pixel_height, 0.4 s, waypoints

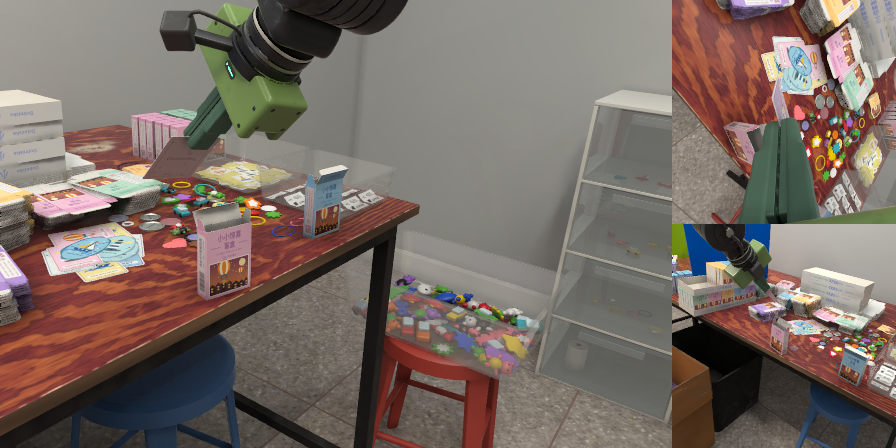R -137 150 597, -57 72 39, -45 -68 58, 0. Camera 340, 3 35 94, 100 -7 0

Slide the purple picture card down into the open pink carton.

R208133199476495479500
